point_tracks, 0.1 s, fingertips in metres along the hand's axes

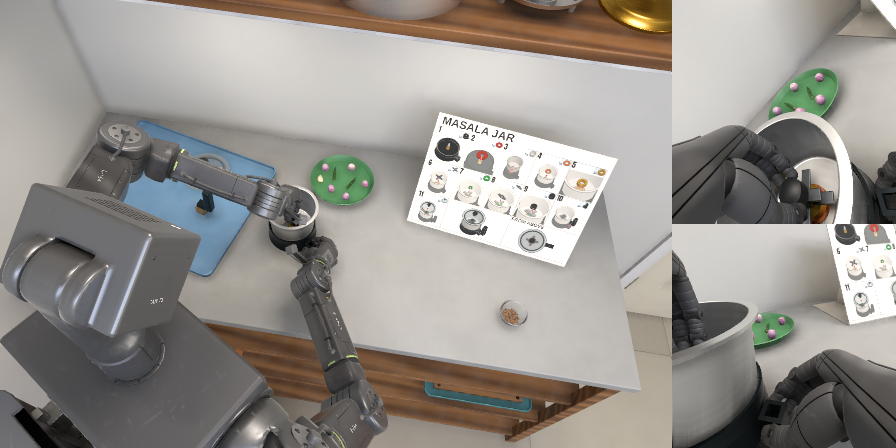R -61 56 1227, -46 -9 88, 80 -48 36, 16, tips 13 23 104, 21 51 106, 5 52 105, -8 36 47, -18 35 43. L -110 -26 1206, -5 55 83, -31 79 -54, 20, tips 12 -21 105, 20 -54 106, 5 -54 106, -9 -34 55, -18 -32 50. Base. Camera 1082, 5 -55 -83
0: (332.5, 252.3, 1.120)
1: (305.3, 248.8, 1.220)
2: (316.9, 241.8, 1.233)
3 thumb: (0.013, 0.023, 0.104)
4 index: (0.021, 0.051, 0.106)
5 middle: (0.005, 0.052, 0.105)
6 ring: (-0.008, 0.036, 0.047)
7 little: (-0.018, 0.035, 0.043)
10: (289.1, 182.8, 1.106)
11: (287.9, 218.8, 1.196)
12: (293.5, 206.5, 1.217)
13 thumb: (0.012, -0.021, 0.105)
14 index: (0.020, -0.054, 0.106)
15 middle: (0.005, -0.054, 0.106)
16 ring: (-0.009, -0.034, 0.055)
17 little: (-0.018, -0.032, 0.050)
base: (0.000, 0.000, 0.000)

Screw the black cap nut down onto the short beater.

0: (332.6, 252.4, 1.120)
1: (307.8, 247.4, 1.222)
2: (314.6, 243.3, 1.230)
3 thumb: (0.016, 0.041, 0.098)
4 index: (0.019, 0.042, 0.102)
5 middle: (0.004, 0.043, 0.101)
6 ring: (-0.008, 0.037, 0.047)
10: (289.2, 183.0, 1.106)
11: (289.1, 216.4, 1.200)
12: (292.4, 209.2, 1.212)
13 thumb: (0.014, -0.045, 0.097)
14 index: (0.019, -0.045, 0.103)
15 middle: (0.005, -0.046, 0.102)
16 ring: (-0.009, -0.034, 0.053)
17 little: (-0.017, -0.033, 0.049)
base: (0.000, 0.000, 0.001)
